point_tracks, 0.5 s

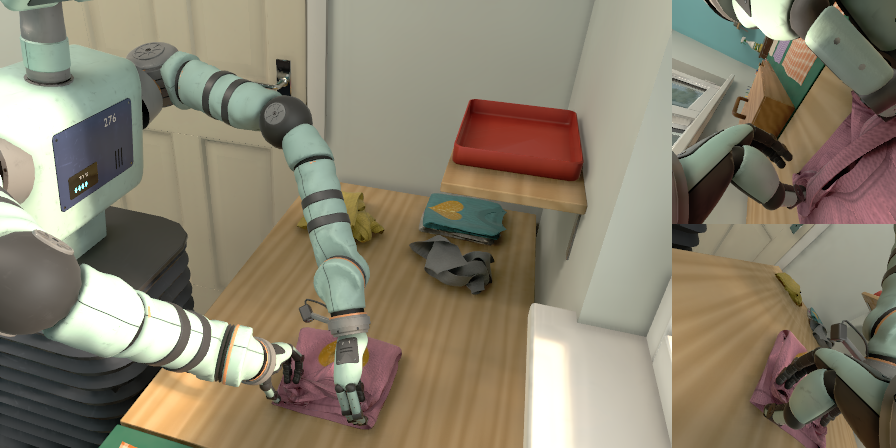R -85 261 896, 14 84 53, 46 -53 71, 29, tips 12 20 104, 18 59 105, 3 64 105. L 35 283 865, 28 88 39, 13 -44 89, 33, tips 12 -13 104, 18 -58 105, 3 -59 105. Base. Camera 723, 2 -85 -52
0: (266.2, 331.4, 0.833)
1: (273.6, 398.2, 0.879)
2: (289.8, 375.7, 0.914)
3: (0.012, 0.020, 0.104)
4: (0.018, 0.059, 0.105)
5: (0.003, 0.064, 0.105)
10: (335.6, 345.6, 0.818)
11: (359.2, 395.3, 0.888)
12: (356.0, 420.2, 0.841)
13: (0.012, -0.013, 0.104)
14: (0.018, -0.058, 0.105)
15: (0.003, -0.059, 0.105)
base: (0.000, 0.000, 0.000)

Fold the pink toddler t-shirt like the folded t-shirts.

0: (263.1, 338.7, 0.821)
1: (266.4, 410.5, 0.857)
2: (282.8, 390.1, 0.893)
5: (0.003, 0.059, 0.105)
10: (330.4, 353.0, 0.810)
11: (352.9, 412.2, 0.865)
12: (349.8, 432.6, 0.820)
13: (0.012, -0.019, 0.104)
